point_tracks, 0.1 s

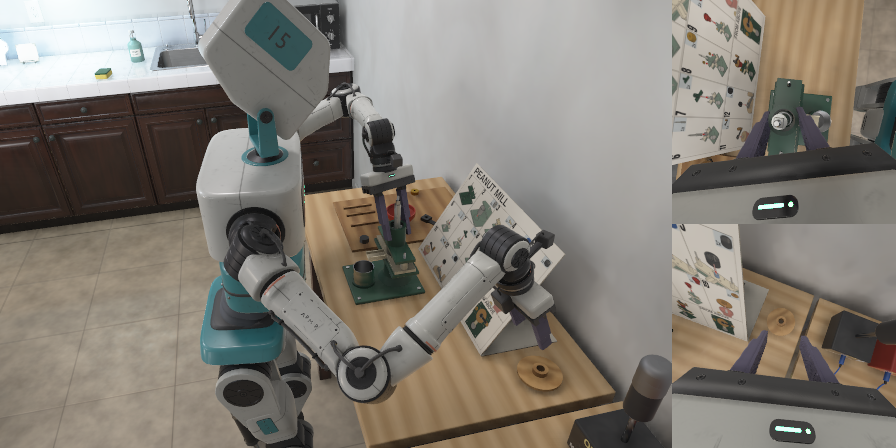R 377 205 1010, 41 64 65, 42 50 -76, 60. L 157 22 1340, 20 95 24, -89 27 -36, 47. Base. Camera 924, -3 -83 -56
0: (518.9, 294.5, 0.932)
1: (515.9, 315.6, 1.040)
2: (545.2, 342.7, 0.979)
10: (388.1, 186.2, 1.312)
11: (384.9, 235.1, 1.328)
12: (407.1, 227.8, 1.352)
base: (0.000, 0.000, 0.000)

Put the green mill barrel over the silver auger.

0: (518.8, 294.5, 0.932)
1: (515.8, 315.6, 1.040)
2: (545.1, 342.7, 0.979)
10: (387.8, 186.6, 1.312)
11: (381.8, 236.4, 1.326)
12: (409.4, 227.4, 1.355)
